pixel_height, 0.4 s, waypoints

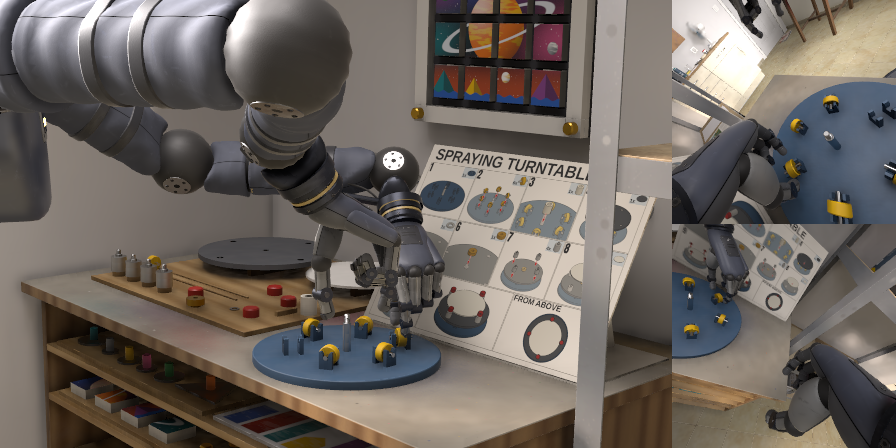R 26 310 1172, 0 100 0, 90 0 44, 36, tips 15 12 124, 15 81 125, 6 44 74, -10 40 66, -21 39 60. L 94 411 1458, 0 100 0, -20 0 98, 24, tips 15 -20 124, 15 -74 125, 6 -44 72, -10 -41 63, -22 -40 57. Base. Camera 461, 0 18 98, 100 -1 0

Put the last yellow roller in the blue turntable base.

R355302151500500500501t500500500i500500500m500500499r500500500l500500500 L378286091500476501501t500500500i500500500m500500501r500500502l501500502 B500500500
